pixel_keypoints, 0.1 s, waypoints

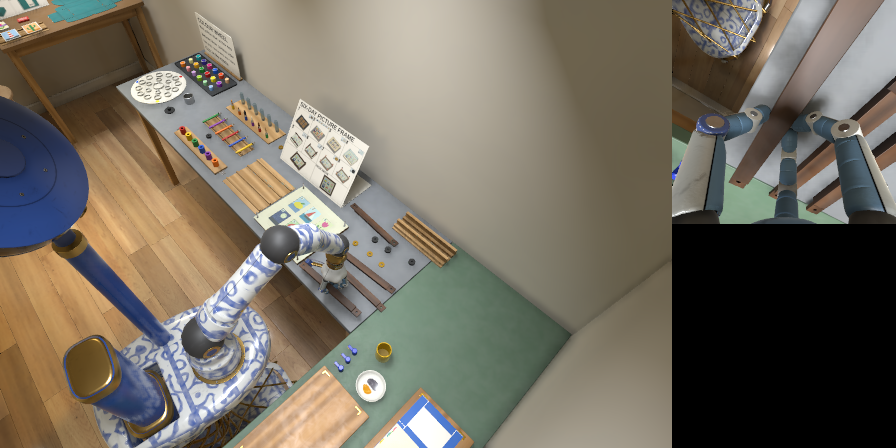R -17 230 1471, -9 65 76, 70 -50 51, 20, tips 0 -24 147, 9 12 143, -9 12 143. Base. Camera 2186, 0 -59 -81

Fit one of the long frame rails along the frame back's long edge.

R487541490483574493488567488t500517492i494490494m506489495 B499500500
